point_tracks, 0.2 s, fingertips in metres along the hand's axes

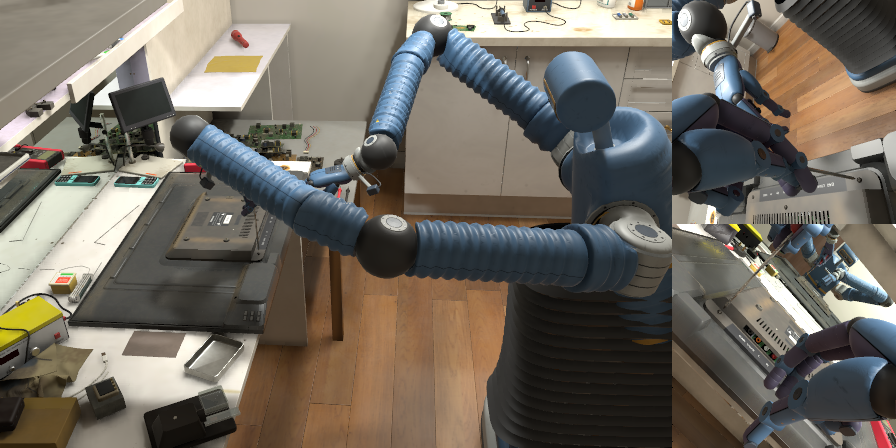R -57 -17 1697, -32 81 49, -95 -25 -19, 35, tips 15 17 144, 24 66 142, 7 66 142, -8 32 70. L -209 -35 1558, -3 76 65, -92 23 -32, 0, tips 15 -48 142, 24 -36 140, 5 -45 142, -9 -36 58. Camera 952, -3 -85 -52
0: (327.2, 175.4, 1.639)
1: (322.6, 218.8, 1.702)
2: (301.8, 213.2, 1.692)
3 thumb: (0.015, 0.017, 0.144)
4 index: (0.024, 0.066, 0.142)
5 middle: (0.007, 0.066, 0.142)
6 ring: (-0.008, 0.032, 0.070)
10: (241.1, 165.5, 1.479)
11: (239.9, 208.9, 1.554)
12: (248.3, 207.0, 1.561)
13 thumb: (0.015, -0.048, 0.142)
14 index: (0.024, -0.036, 0.140)
15 middle: (0.005, -0.045, 0.142)
16 ring: (-0.009, -0.036, 0.058)

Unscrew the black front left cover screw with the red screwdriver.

0: (327.3, 175.6, 1.639)
1: (322.7, 219.0, 1.702)
2: (301.9, 213.5, 1.692)
6 ring: (-0.008, 0.031, 0.070)
10: (241.2, 165.8, 1.480)
11: (240.0, 209.4, 1.554)
12: (248.3, 207.4, 1.561)
13 thumb: (0.012, -0.074, 0.134)
14 index: (0.018, -0.028, 0.135)
15 middle: (0.004, -0.026, 0.132)
